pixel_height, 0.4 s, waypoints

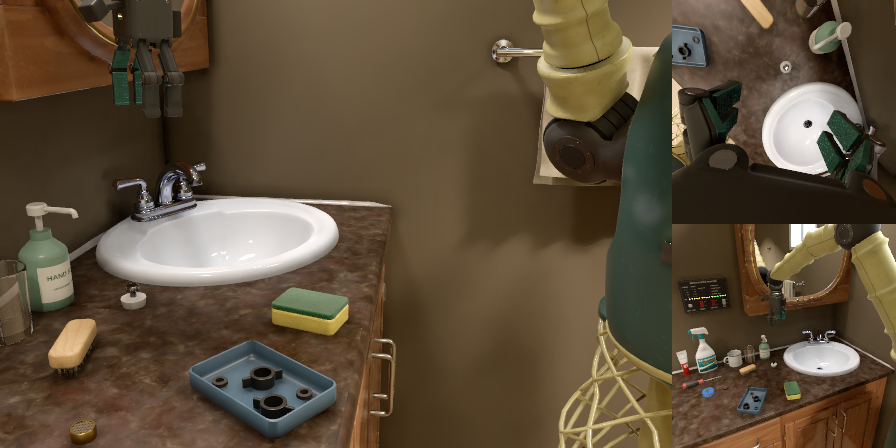R -261 106 852, -5 100 2, -60 -4 80, 104. Camera 397, 0 31 95, 100 -1 0

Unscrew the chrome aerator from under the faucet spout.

R186139239509513546488
